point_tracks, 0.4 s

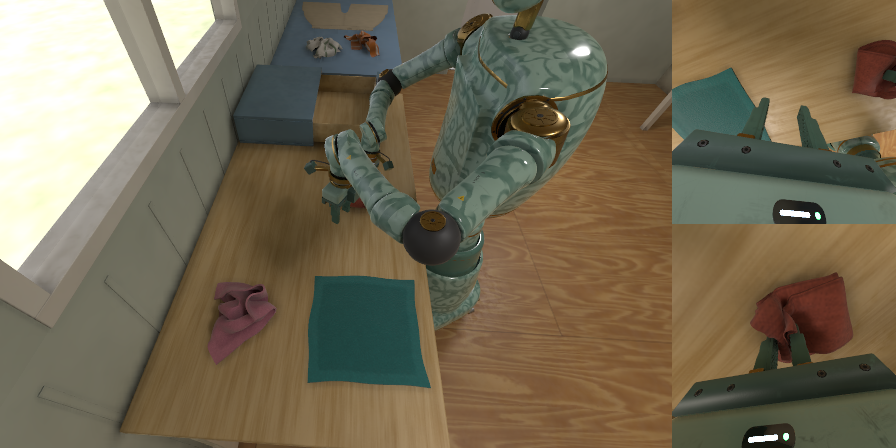R 88 -125 1128, -12 76 64, -53 50 -68, 17. L 13 -29 871, -2 64 77, 56 -63 54, 41. Base. Camera 813, 2 -63 -77
0: (366.8, 156.8, 1.051)
1: (362.8, 185.1, 1.141)
2: (357.7, 189.5, 1.115)
10: (341.7, 179.1, 0.779)
11: (346.0, 205.4, 0.887)
12: (333.6, 219.1, 0.855)
base: (0.000, 0.000, 0.000)

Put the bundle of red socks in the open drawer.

0: (365.1, 158.7, 1.046)
1: (360.8, 187.5, 1.133)
2: (357.1, 190.7, 1.115)
10: (341.6, 179.2, 0.779)
11: (345.9, 205.4, 0.887)
12: (333.5, 219.1, 0.855)
